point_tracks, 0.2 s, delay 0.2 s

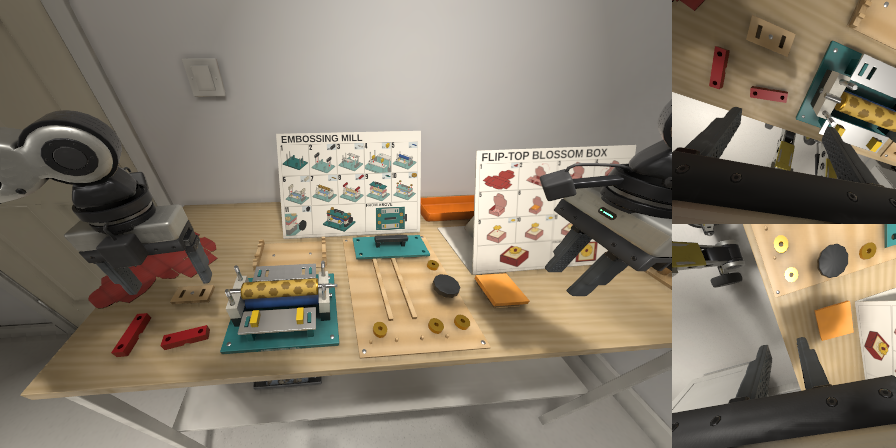R 328 73 315, 0 79 61, 0 -61 79, 31. L -263 88 354, 0 79 61, 98 -12 17, 94. Base. Head 0 37. Camera 441, 0 -80 -61
0: (637.7, 202.3, 0.243)
1: (583.5, 290.0, 0.295)
2: (553.9, 261.4, 0.336)
10: (126.0, 217.1, 0.281)
11: (207.7, 272.6, 0.364)
12: (128.0, 284.5, 0.345)
base: (0.000, 0.000, 0.000)
head: (-0.001, 0.651)

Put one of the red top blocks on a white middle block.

0: (640.0, 202.9, 0.242)
1: (585.0, 290.7, 0.294)
2: (555.1, 261.9, 0.335)
10: (127.0, 216.8, 0.282)
11: (208.2, 272.4, 0.364)
12: (128.6, 284.2, 0.345)
base: (0.000, 0.000, 0.080)
head: (-0.004, 0.651)
